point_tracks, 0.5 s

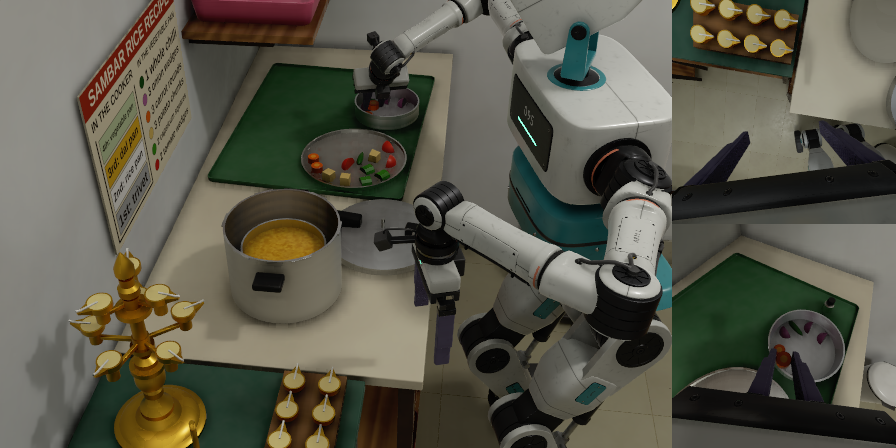R 96 -315 2181, -8 25 96, 99 -11 11, 28. L 161 175 1434, 3 78 62, -16 -61 78, 128. Base. Camera 1190, -3 -78 -62
0: (378.4, 81.5, 2.065)
1: (363.3, 101.8, 2.178)
2: (381.5, 100.0, 2.183)
10: (433.6, 273.4, 1.360)
11: (419.9, 296.6, 1.492)
12: (441.4, 358.3, 1.377)
base: (0.000, 0.000, 0.000)

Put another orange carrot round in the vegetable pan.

0: (401.7, 80.7, 2.132)
1: (391.8, 99.4, 2.249)
2: (408.7, 99.4, 2.247)
